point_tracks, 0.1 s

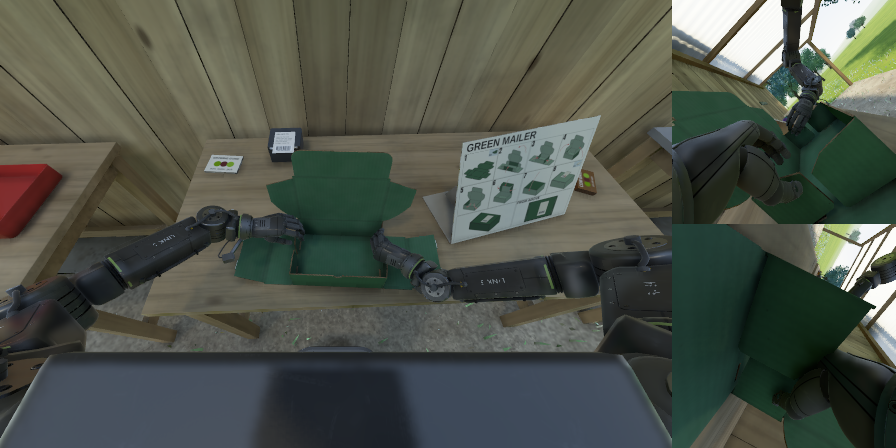R 125 39 674, -7 -63 77, -100 2 -7, 0, tips 12 33 103, 18 42 105, 4 42 105, -10 38 102, -23 40 92. L -113 43 647, 56 37 74, -82 35 45, 30, tips 12 -18 105, 17 -61 105, 4 -61 105, -10 -61 102, -23 -63 92. Base. Head 0 58. Camera 1473, 0 -53 -85
0: (389.4, 269.7, 0.581)
1: (382.6, 236.6, 0.674)
2: (375.6, 236.7, 0.673)
3: (0.012, 0.033, 0.103)
4: (0.018, 0.042, 0.105)
5: (0.004, 0.042, 0.105)
6: (-0.010, 0.038, 0.102)
7: (-0.023, 0.040, 0.092)
10: (258.1, 222.2, 0.559)
11: (286.8, 241.7, 0.658)
12: (300.4, 235.8, 0.636)
13: (0.012, -0.018, 0.105)
14: (0.017, -0.061, 0.105)
15: (0.004, -0.061, 0.105)
16: (-0.010, -0.061, 0.102)
17: (-0.023, -0.063, 0.092)
base: (0.000, 0.000, 0.000)
head: (0.000, 1.011)

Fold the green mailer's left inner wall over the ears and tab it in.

0: (388.8, 270.6, 0.587)
1: (382.0, 237.7, 0.680)
2: (375.1, 237.9, 0.679)
3: (0.020, 0.072, 0.075)
4: (0.014, 0.015, 0.089)
5: (0.004, 0.029, 0.097)
6: (-0.009, 0.033, 0.099)
7: (-0.023, 0.040, 0.091)
10: (228.6, 221.4, 0.556)
11: (261.9, 241.1, 0.655)
12: (274.6, 235.2, 0.633)
17: (-0.023, -0.062, 0.092)
head: (-0.002, 1.010)
